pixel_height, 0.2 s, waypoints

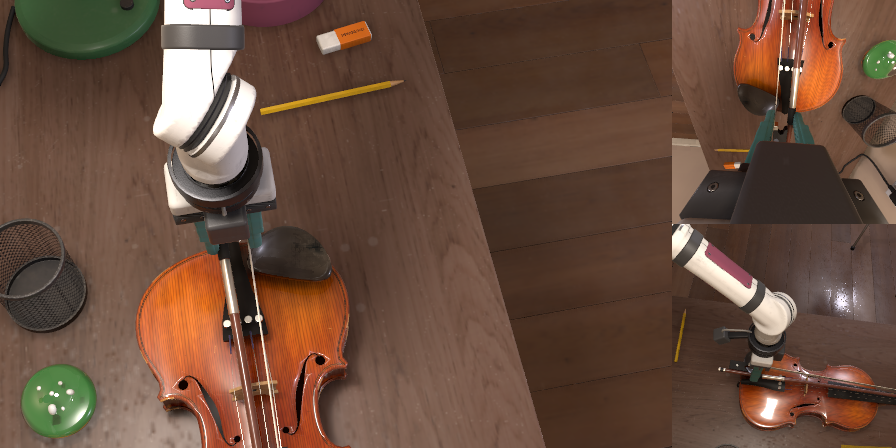R -86 770 359, -2 100 8, -98 0 -18, 26. Camera 907, 1 90 44, 100 -1 0

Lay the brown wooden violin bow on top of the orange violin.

R233240131502500500474
